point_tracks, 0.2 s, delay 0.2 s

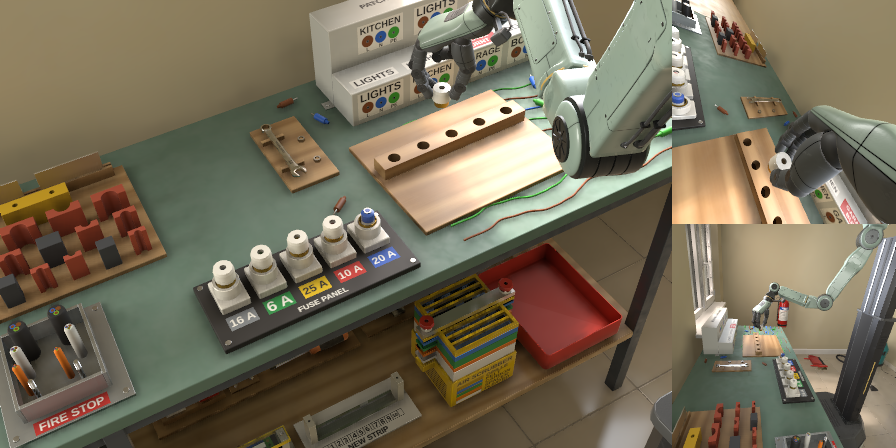R 186 -237 1349, 7 69 72, -91 -25 33, 25, tips 20 34 149, 31 77 150, 8 78 150, -13 52 67. Base. Camera 975, -6 -70 -71
0: (443.6, 27.1, 1.263)
1: (453.8, 89.6, 1.342)
2: (429.4, 84.7, 1.356)
3: (0.020, 0.034, 0.149)
4: (0.031, 0.077, 0.150)
5: (0.008, 0.078, 0.150)
6: (-0.013, 0.052, 0.067)
base: (0.000, 0.000, 0.000)

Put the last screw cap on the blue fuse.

0: (415.9, 53.7, 1.214)
1: (424.0, 114.4, 1.299)
2: (406.3, 115.1, 1.301)
3: (0.022, 0.050, 0.145)
4: (0.030, 0.069, 0.148)
5: (0.008, 0.072, 0.148)
